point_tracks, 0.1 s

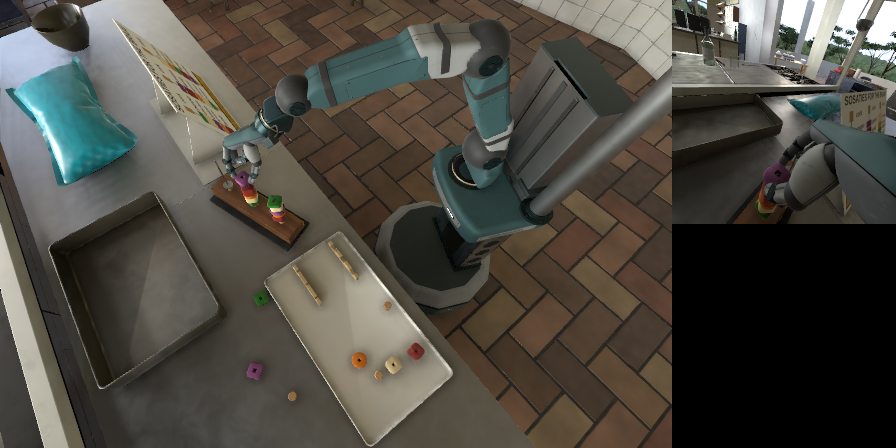R -218 -112 766, -14 77 63, -94 -30 16, 17, tips 15 24 124, 16 68 125, 6 45 63. Camera 810, -1 -44 -90
0: (239.0, 125.5, 0.690)
1: (248.5, 176.9, 0.763)
2: (234.1, 172.5, 0.769)
3: (0.015, 0.024, 0.124)
4: (0.016, 0.068, 0.125)
5: (0.006, 0.045, 0.063)

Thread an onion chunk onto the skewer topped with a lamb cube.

0: (240.9, 130.4, 0.704)
1: (247.1, 179.7, 0.777)
2: (238.8, 177.1, 0.781)
3: (0.016, 0.033, 0.122)
4: (0.017, 0.058, 0.123)
5: (0.006, 0.044, 0.063)
